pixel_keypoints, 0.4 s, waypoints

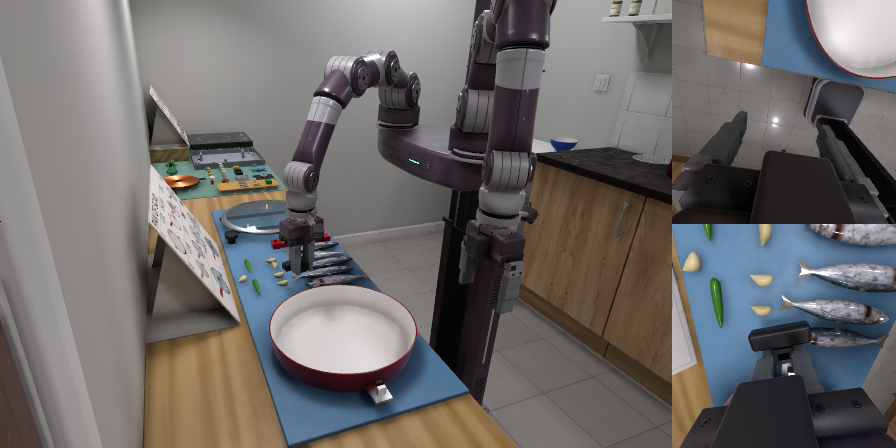R -82 102 1040, -2 92 40, 80 -22 56, 25. L 269 120 781, -2 92 38, -37 -36 86, 94. Base. Camera 577, 2 -92 -39

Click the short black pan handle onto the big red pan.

R478507456471579464485576450 L658508499627576500669623500 B500500500
